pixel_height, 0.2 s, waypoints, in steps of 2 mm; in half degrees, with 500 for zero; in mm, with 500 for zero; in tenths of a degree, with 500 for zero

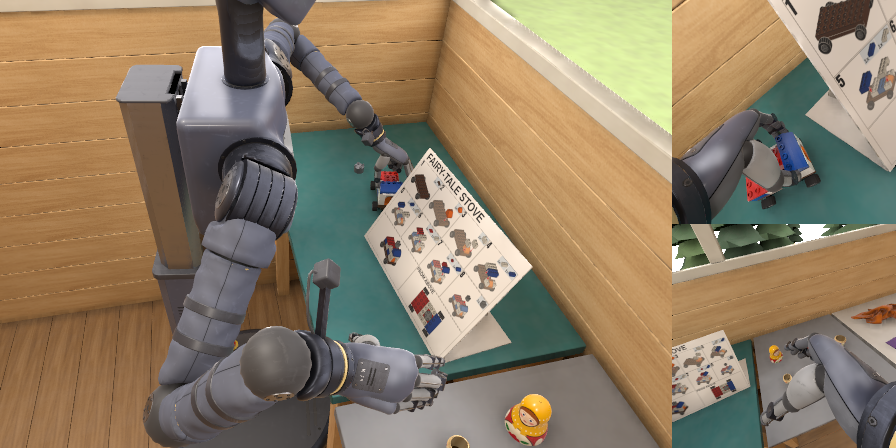R 111 580 391, 24 71 66, 94 0 -35, 96, tips 15 -12 123, 21 106 124, 4 106 125, -13 107 122, -28 104 102. L 201 853 1126, 0 99 -16, -100 0 2, 58, tips 15 -10 124, 23 -82 125, 6 -82 125, -10 -43 56, -22 -42 51. Base. Camera 1723, 3 67 74, 100 -5 0

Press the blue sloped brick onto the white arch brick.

R396351571500500500500t500500500 L391183435500500500501t500502500i500499500m500499500r500501500l501501500 B500500500
